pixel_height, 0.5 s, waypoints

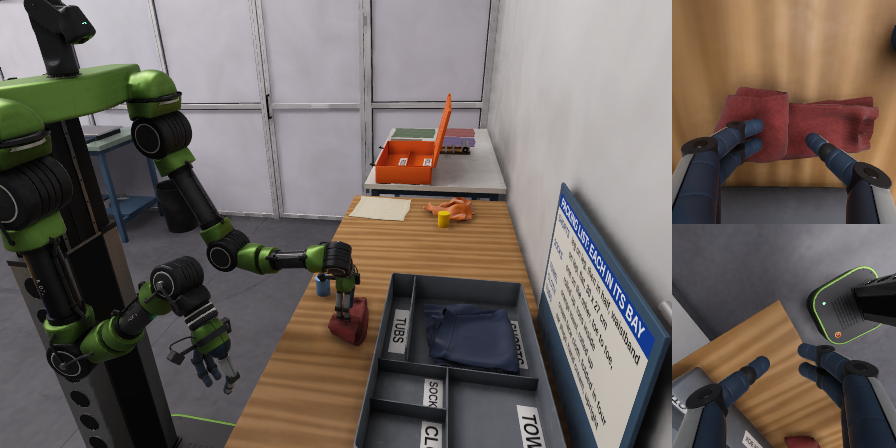R -269 657 667, 0 100 0, -79 0 62, 30, tips 0 -24 145, 12 23 147, -12 23 146. L -3 801 1089, 0 100 1, 28 -1 96, 46, tips 0 32 145, 12 -30 147, -12 -31 147. Base. Camera 849, -2 42 91, 100 5 0

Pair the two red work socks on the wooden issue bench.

Rt500500500i500501500m500501500 L345306074508501497501t500500500i500499500m500500500 B500500500
